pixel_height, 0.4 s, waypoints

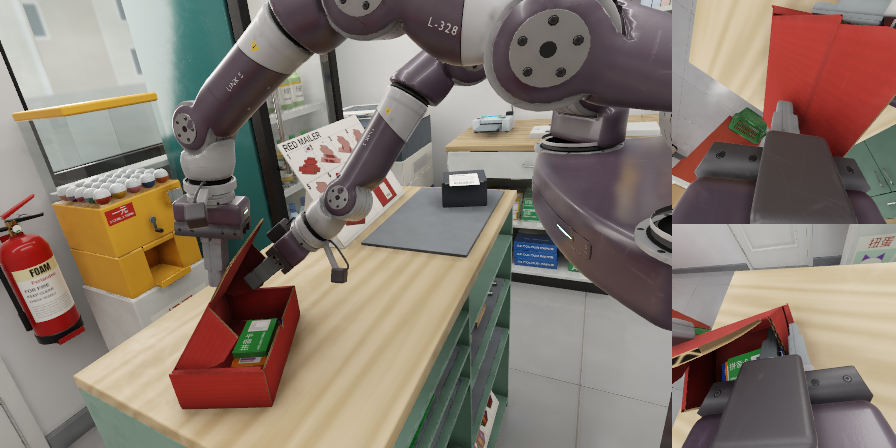R -188 335 640, -81 58 11, 21 10 97, 16. L -217 274 542, -17 99 1, 98 17 -10, 0. Base. Camera 432, -5 37 93, 99 14 0

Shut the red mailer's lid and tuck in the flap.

R274260124500500500499 L217275157500500500500 B500500500
